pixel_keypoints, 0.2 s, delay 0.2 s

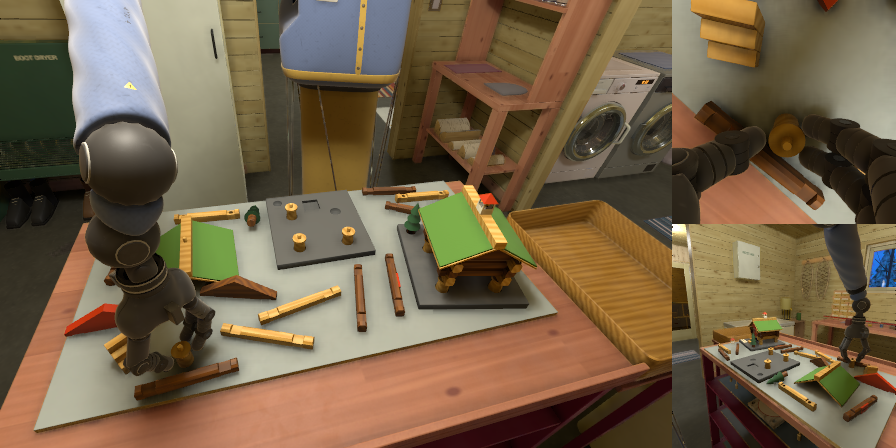R -269 213 586, -5 75 66, 52 -54 66, 30, tips 0 -27 176, 15 25 178, -15 25 178. Base. Camera 617, 5 -76 -65

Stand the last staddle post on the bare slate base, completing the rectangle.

R323623502333699505354669498t500503500i500497500m500493500 B500500500
